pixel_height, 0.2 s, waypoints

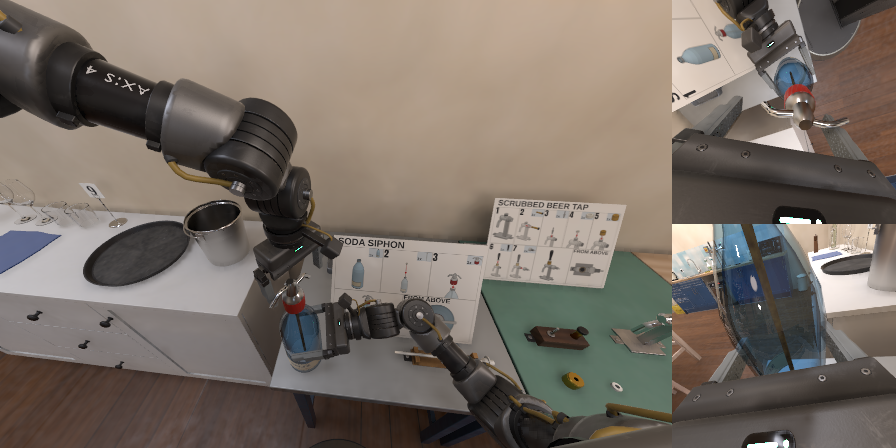R -92 565 252, -98 19 -7, -7 -1 100, 96. L -79 374 273, 0 100 0, -66 0 -75, 110. Base. Camera 699, 0 64 77, 100 0 0

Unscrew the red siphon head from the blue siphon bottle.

R298334127500500498490 L302286322499519501501 B500500500
